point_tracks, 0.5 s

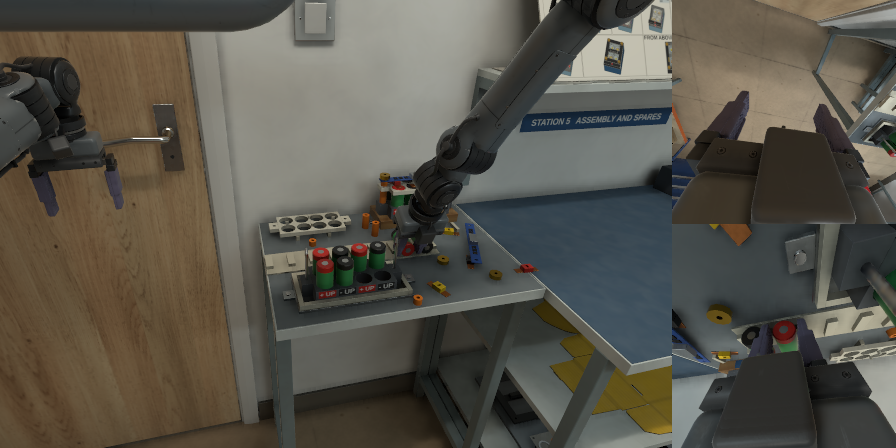R 159 51 890, -11 60 79, -98 9 -20, 37. L -444 -36 717, -2 87 49, 95 -13 27, 94. Base. Camera 507, 2 -87 -49
0: (422.4, 212.6, 0.795)
1: (419.0, 245.0, 0.896)
2: (394.7, 247.6, 0.885)
10: (64.2, 136.8, 0.658)
11: (120.3, 199.0, 0.733)
12: (48.2, 206.4, 0.702)
base: (0.000, 0.000, 0.000)

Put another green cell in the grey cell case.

0: (422.4, 212.6, 0.795)
1: (411.2, 245.8, 0.892)
2: (402.7, 246.7, 0.888)
10: (64.3, 136.8, 0.658)
11: (120.3, 199.0, 0.733)
12: (48.3, 206.4, 0.702)
